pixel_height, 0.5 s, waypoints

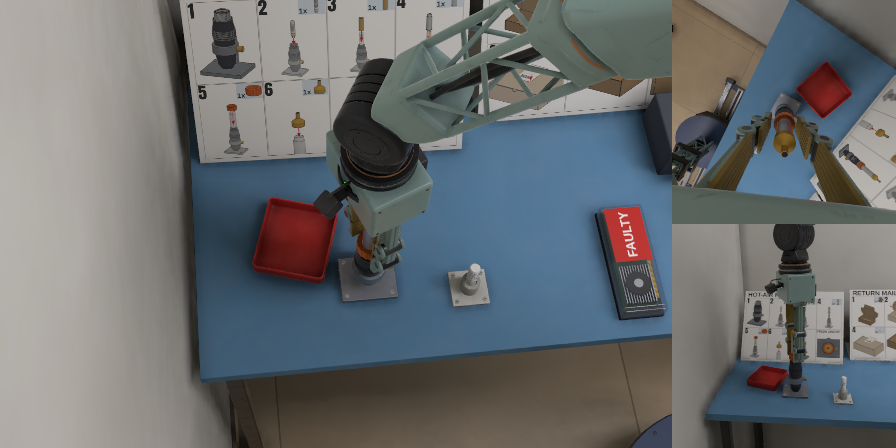R 57 1211 528, 0 100 0, -47 0 88, 50. Camera 1362, 1 91 42, 100 -1 0

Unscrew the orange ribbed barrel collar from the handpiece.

R371239152500499500460
